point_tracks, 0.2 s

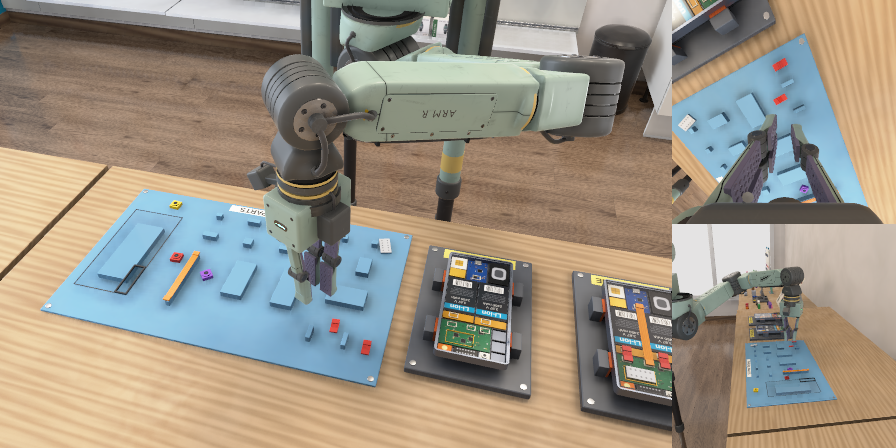R -29 72 686, 0 75 66, -66 50 -57, 18. Camera 1433, 0 -75 -66
0: (307.7, 205.6, 0.607)
1: (321.3, 273.5, 0.696)
2: (300.2, 290.6, 0.675)

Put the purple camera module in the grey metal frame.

0: (288.5, 199.3, 0.615)
1: (307.6, 270.2, 0.701)
2: (280.0, 281.0, 0.687)
